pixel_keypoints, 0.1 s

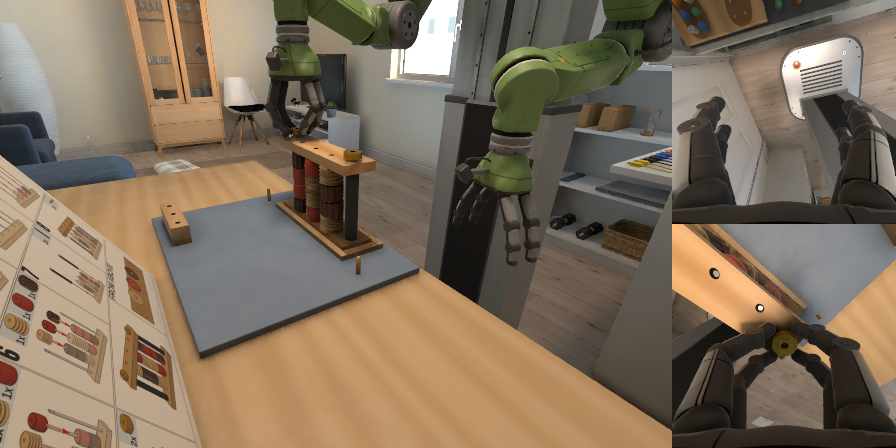R -77 -190 703, 0 90 43, -95 -13 27, 17, tips 18 -16 147, 18 16 147, -18 16 147, -18 -16 147. L 274 20 626, 0 90 43, -28 -41 87, 126, tips 18 74 147, 18 -74 147, -18 -74 147, -18 74 147. Base. Camera 1095, 0 -90 -43

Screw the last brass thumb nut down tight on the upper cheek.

R457257500466357500454355500t500505500i500495500m500495500r500505500 L666418500
